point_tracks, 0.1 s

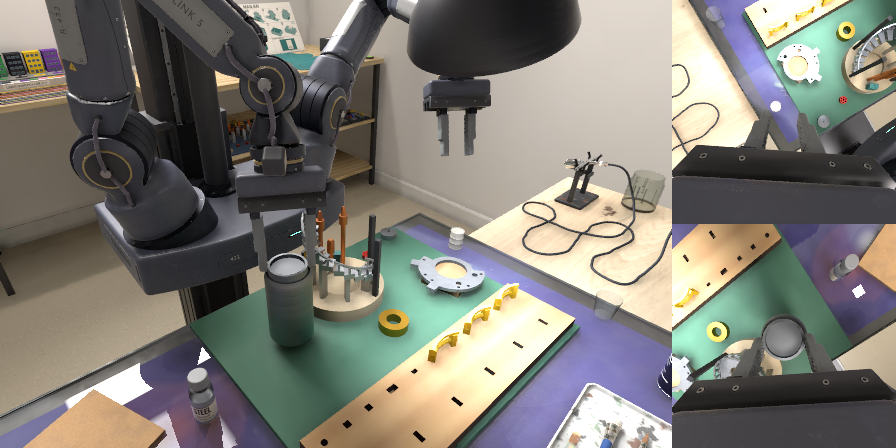R -66 47 591, 5 96 27, -98 9 -15, 53. L 223 -138 803, 4 99 10, -100 5 -8, 35. Base. Camera 488, 0 -86 -51
0: (278.7, 169.7, 0.558)
1: (312.9, 254.9, 0.596)
2: (258.7, 260.5, 0.585)
10: (455.1, 81.5, 0.791)
11: (441.3, 148.8, 0.801)
12: (470.3, 147.8, 0.805)
base: (0.000, 0.000, 0.000)

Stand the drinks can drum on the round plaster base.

0: (278.6, 166.6, 0.556)
1: (312.4, 252.3, 0.594)
2: (259.5, 257.9, 0.583)
10: (455.1, 81.6, 0.791)
11: (441.3, 148.8, 0.801)
12: (470.3, 147.9, 0.805)
